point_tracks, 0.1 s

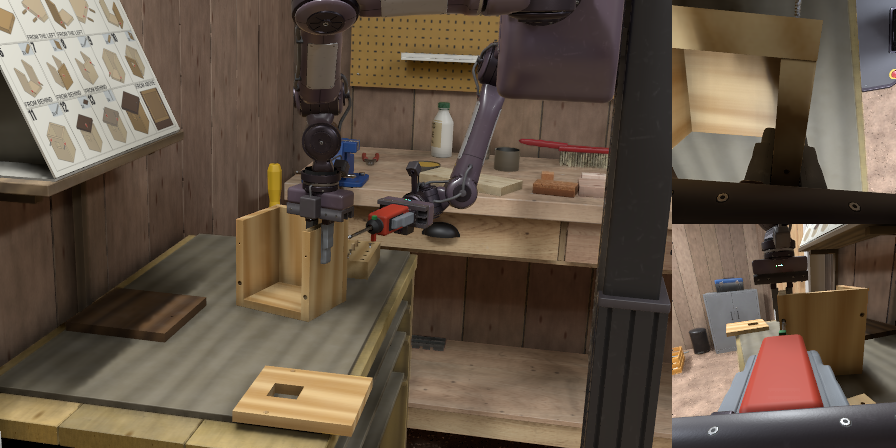R 98 -6 1835, -50 20 -85, -87 -16 47, 42. L -30 55 1619, -3 97 26, 87 15 -47, 16. Base. Camera 595, 2 -97 -26
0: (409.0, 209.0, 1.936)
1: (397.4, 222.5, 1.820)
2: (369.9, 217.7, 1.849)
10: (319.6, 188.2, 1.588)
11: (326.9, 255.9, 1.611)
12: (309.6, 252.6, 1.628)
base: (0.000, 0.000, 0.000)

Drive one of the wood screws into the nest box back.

0: (406.1, 209.7, 1.923)
1: (392.0, 222.6, 1.809)
2: (368.9, 218.8, 1.833)
10: (323.1, 187.3, 1.598)
11: (326.6, 253.9, 1.624)
12: (316.8, 252.0, 1.634)
